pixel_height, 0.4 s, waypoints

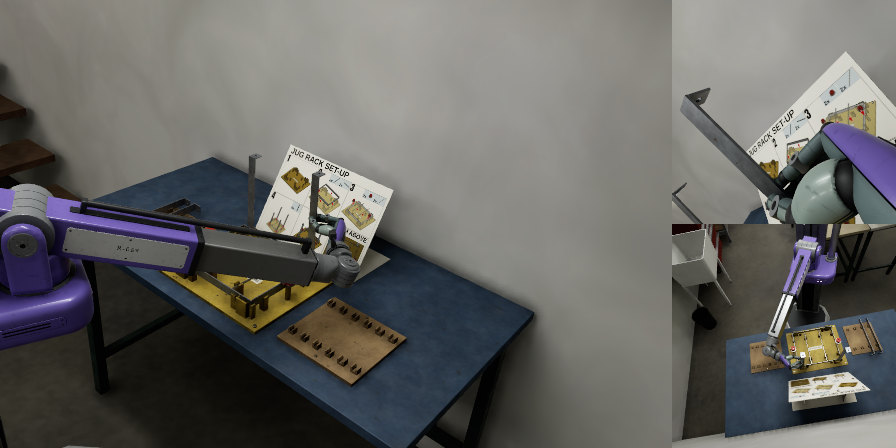R 20 908 1578, -77 0 64, 63 -14 76, 0, tips 15 40 122, 21 54 121, 4 53 123, -12 52 119, -27 75 108. Base. Camera 1105, 4 50 86, 100 -9 0

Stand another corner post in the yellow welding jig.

R314220186501500500500t501512495i500494498m500496498r500500500l500500500 B500500500
